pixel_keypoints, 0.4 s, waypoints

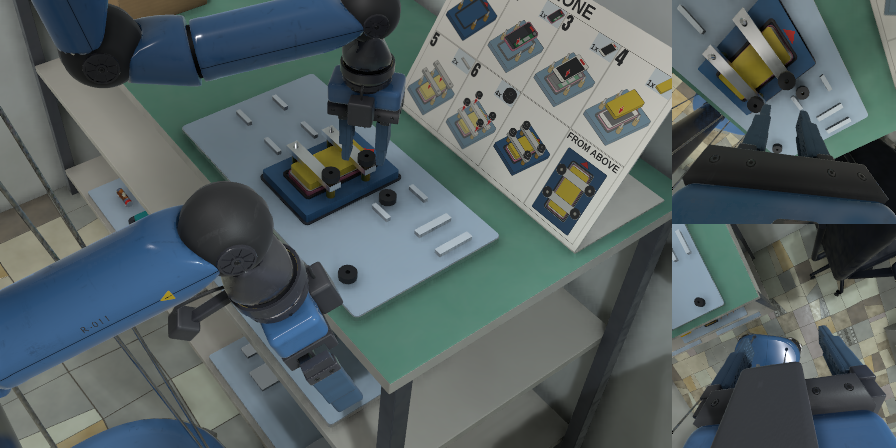R -10 129 849, 34 56 75, 37 65 -66, 94. L 40 -103 1197, 0 70 72, 98 16 -15, 37. Base. Camera 1723, 1 -70 -72

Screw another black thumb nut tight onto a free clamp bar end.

R441604500 L519361434536456450497476428 B500500500
